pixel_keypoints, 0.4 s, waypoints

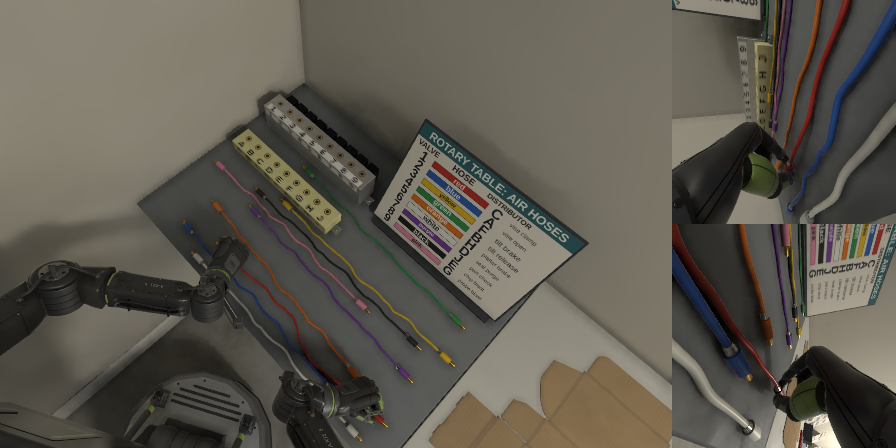R 84 414 923, 50 76 41, 72 -63 29, 1, tips 14 35 125, 16 59 126, 6 45 62, -10 42 56, -22 42 51. L -283 68 1077, -51 -21 83, -72 63 -29, 2, tips 15 -35 124, 16 -58 126, 7 -45 63, -10 -42 56, -22 -42 51. Base. Camera 1034, 1 -42 -91

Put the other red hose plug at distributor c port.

R515729468536779484541771482t503518493i503482493m500500500r499501499l500499500 L399544476384535484389528482t502483494i503519493m500500500r500500500l501500500 B500500500
